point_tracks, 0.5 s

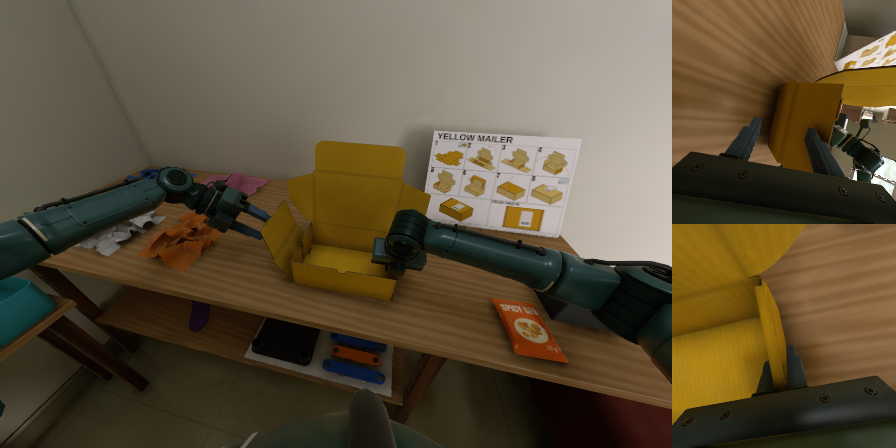R 145 112 579, 8 48 87, 98 14 -16, 9. L -183 11 573, 76 44 48, 65 -52 -55, 61. Base. Camera 458, 0 -80 -59
0: (398.8, 248.8, 0.474)
1: (385.3, 265.6, 0.581)
2: (396.7, 267.5, 0.576)
10: (215.8, 204.6, 0.515)
11: (271.2, 218.7, 0.550)
12: (256.2, 234.9, 0.595)
base: (0.000, 0.000, 0.000)

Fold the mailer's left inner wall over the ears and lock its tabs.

0: (397.9, 252.1, 0.479)
1: (386.1, 268.1, 0.586)
2: (395.5, 269.7, 0.582)
10: (238.9, 211.3, 0.506)
11: (297.6, 218.3, 0.535)
12: (275.9, 240.9, 0.597)
